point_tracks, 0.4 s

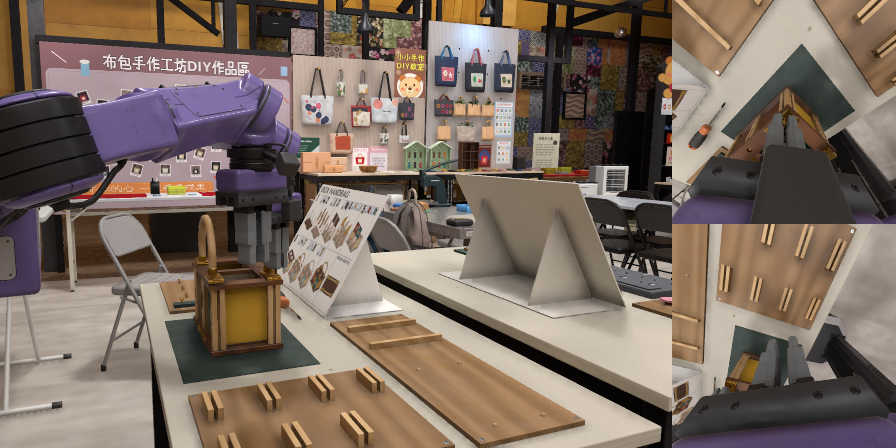R -119 44 806, 0 99 13, -63 10 -77, 15. L -108 68 1017, 0 99 14, -56 11 -82, 8. Base. Camera 363, 0 -99 -14
0: (251.2, 169.9, 0.790)
1: (261.7, 251.7, 0.820)
2: (243.5, 255.2, 0.793)
10: (274.7, 194.4, 1.000)
11: (270.6, 261.5, 1.006)
12: (280.4, 258.9, 1.029)
base: (0.000, 0.000, 0.000)

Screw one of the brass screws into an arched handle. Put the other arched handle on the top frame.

0: (251.7, 170.2, 0.790)
1: (262.1, 252.0, 0.820)
2: (244.0, 255.5, 0.793)
10: (273.7, 195.3, 0.996)
11: (270.9, 262.3, 1.004)
12: (278.1, 260.4, 1.021)
